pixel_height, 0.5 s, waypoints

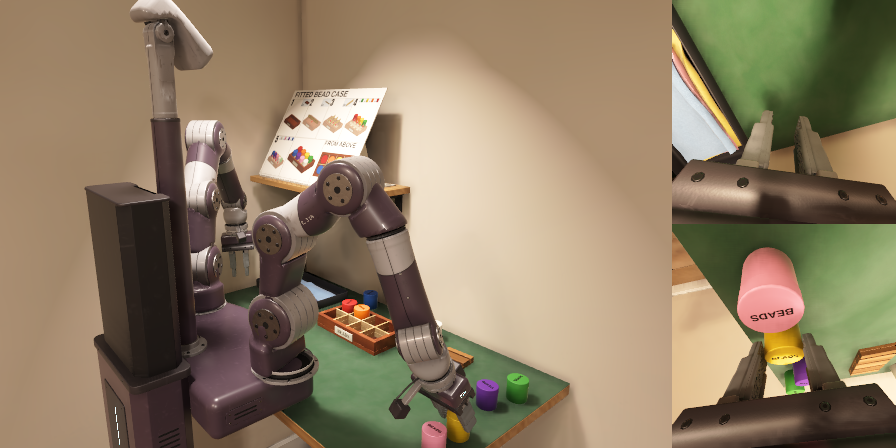R 221 566 804, 40 85 34, -64 -1 77, 43. L -297 510 1451, 4 100 0, -99 4 -16, 27. Base. Camera 613, 0 24 97, 100 0 0

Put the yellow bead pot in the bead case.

R455404064500499500497 L240270102500500500500
